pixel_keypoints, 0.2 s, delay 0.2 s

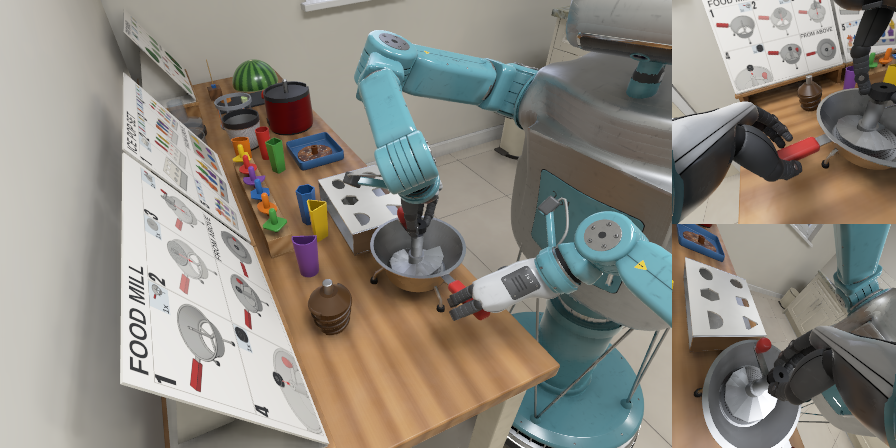R 149 1 737, 8 76 65, 52 -59 62, 21, tips 14 27 124, 24 63 125, 6 64 125. L 217 125 661, -15 40 90, 90 -33 30, 32, tips 15 -23 125, 24 -71 126, 6 -70 126. Base. Camera 1404, -8 -77 -63

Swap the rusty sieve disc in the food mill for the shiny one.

R585417501574502515587497487t501517496i498491497m500492496 L671583500641606497622621503t500498500i500511500m500510500 B500500500
